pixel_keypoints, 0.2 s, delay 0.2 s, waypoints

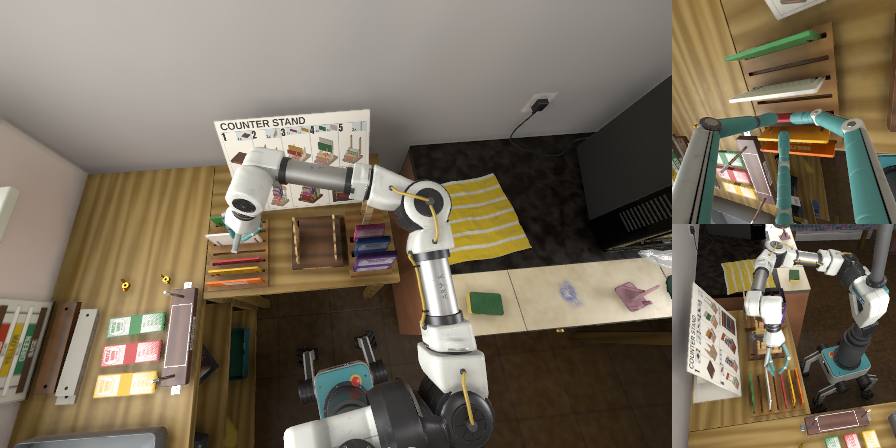R -288 46 792, -38 39 84, 74 67 3, 19, tips 0 -16 199, 14 8 200, -14 8 200. Camera 891, 0 -37 -93

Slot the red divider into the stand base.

R405504494398518500406540487t500500500i500500499m499500500
